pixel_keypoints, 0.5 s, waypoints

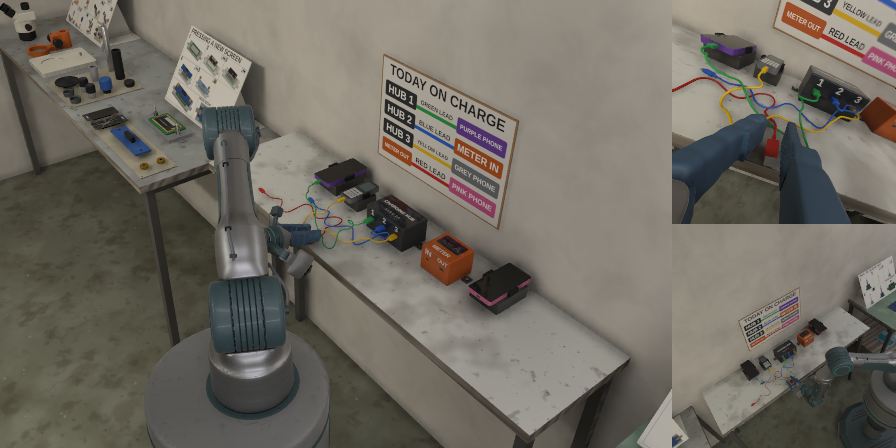R -56 30 1885, 73 -7 68, 65 37 -66, 23. Base. Camera 2024, 1 -80 -59

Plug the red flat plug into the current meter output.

R442524504473514503482523503 B500500500
